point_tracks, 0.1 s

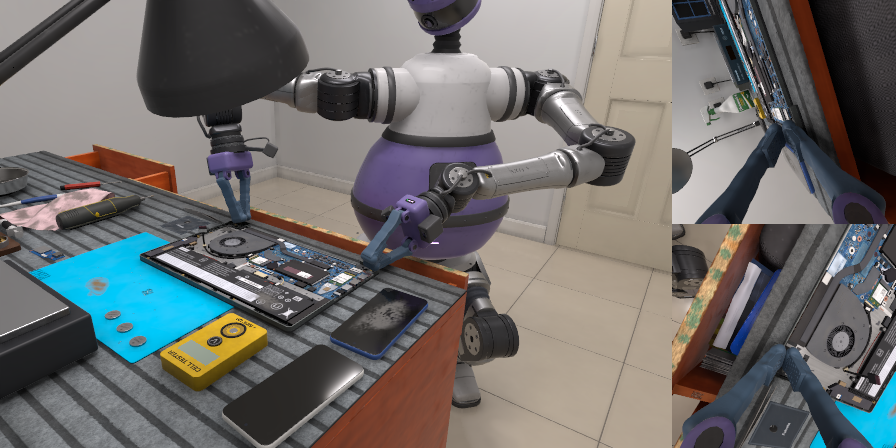R -185 -17 927, 16 98 10, -38 16 -91, 0. L 58 56 761, -73 57 -38, 30 76 58, 0. Camera 1126, 1 -92 -38
0: (228.6, 152.9, 0.915)
1: (242.8, 213.6, 0.936)
2: (237.0, 215.1, 0.918)
10: (420.7, 215.8, 0.807)
11: (372.9, 262.6, 0.767)
12: (369.8, 253.6, 0.755)

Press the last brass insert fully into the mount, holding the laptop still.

0: (225.3, 152.7, 0.908)
1: (239.7, 213.9, 0.929)
2: (233.8, 215.4, 0.911)
10: (420.8, 217.8, 0.807)
11: (373.3, 265.2, 0.767)
12: (370.1, 256.2, 0.756)
